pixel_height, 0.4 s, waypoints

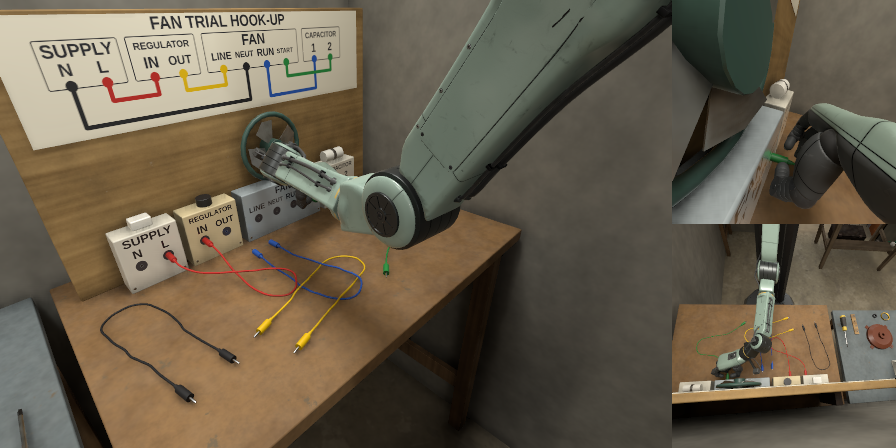R -71 410 887, -14 88 45, 74 -21 64, 13, tips 22 34 129, 23 79 131, 8 52 89, -13 48 80. Base. Camera 465, -2 48 88, 100 4 0

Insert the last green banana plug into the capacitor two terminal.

R323195077498486500501t500499499i500501500m500500500r500500500 B500500500
